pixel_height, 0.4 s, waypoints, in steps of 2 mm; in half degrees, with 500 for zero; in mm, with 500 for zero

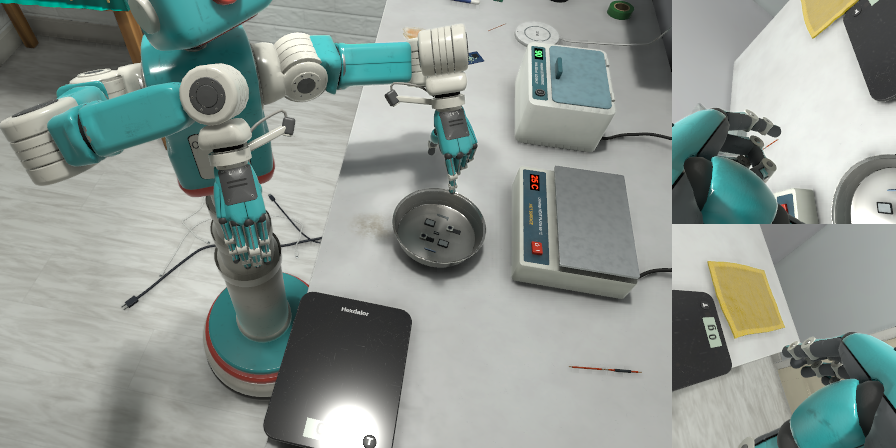R -93 492 347, 0 100 0, 27 0 -96, 63, tips 10 -8 81, 14 69 82, 3 70 83, -8 70 80, -19 69 68. L 149 553 498, 0 100 0, -27 0 96, 46, tips 10 7 80, 10 -69 80, 4 -29 52, -7 -27 45, -14 -25 44. Camera 1595, 0 81 59, 100 0 0

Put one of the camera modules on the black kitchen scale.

R256231551500500500500 L443174512500506500485t500488493i500511493m500500497r500500499l500499496
